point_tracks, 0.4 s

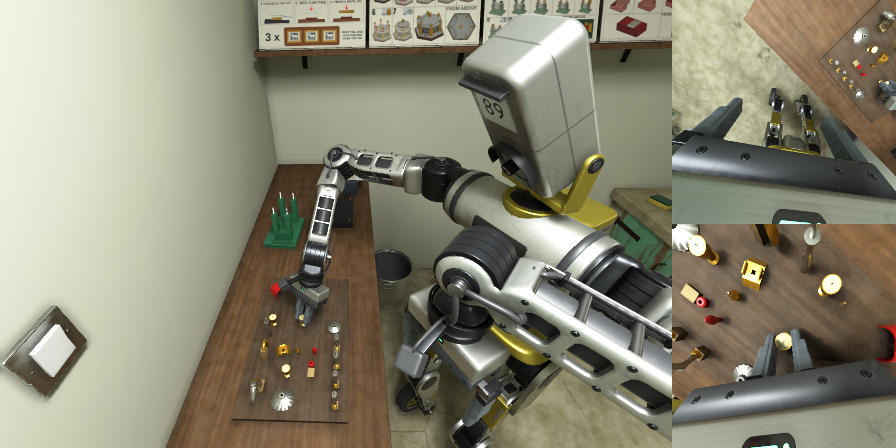R -96 270 919, -20 91 36, -76 -38 53, 20. L 140 205 434, 3 79 61, -47 -53 71, 110. Base. Camera 809, -3 -79 -61
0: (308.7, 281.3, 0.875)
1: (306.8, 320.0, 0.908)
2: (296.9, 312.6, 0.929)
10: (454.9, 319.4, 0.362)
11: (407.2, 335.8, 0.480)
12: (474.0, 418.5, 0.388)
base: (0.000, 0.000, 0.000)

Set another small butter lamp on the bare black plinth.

0: (308.3, 278.0, 0.868)
1: (305.8, 316.6, 0.902)
2: (297.3, 310.3, 0.920)
